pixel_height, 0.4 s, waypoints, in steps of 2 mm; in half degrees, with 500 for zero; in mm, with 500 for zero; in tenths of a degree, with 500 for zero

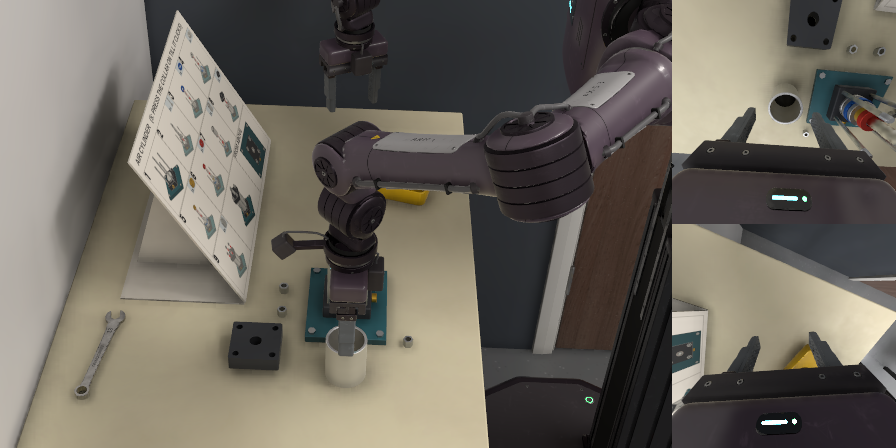R 47 1061 1588, 0 100 0, 92 0 38, 70. L 33 1041 1012, 0 100 0, 4 0 100, 80. Base. Camera 1995, 1 65 76, 100 -2 0

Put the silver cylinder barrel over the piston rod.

R351098467 L345341457500500500500 B500500500
